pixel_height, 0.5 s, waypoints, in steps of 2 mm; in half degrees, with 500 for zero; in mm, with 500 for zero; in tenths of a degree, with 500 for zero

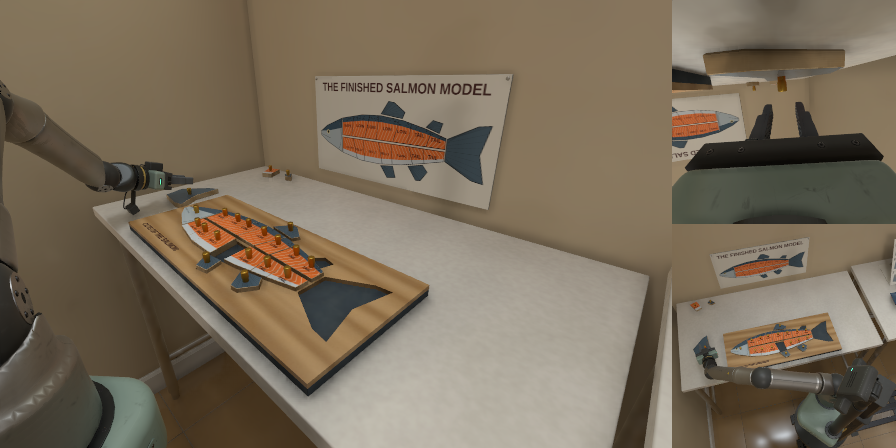R -464 287 971, 53 29 80, -83 0 55, 32. Base. Camera 1172, -1 42 91, 100 2 0

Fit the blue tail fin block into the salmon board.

R185188428500500500500 B500500500
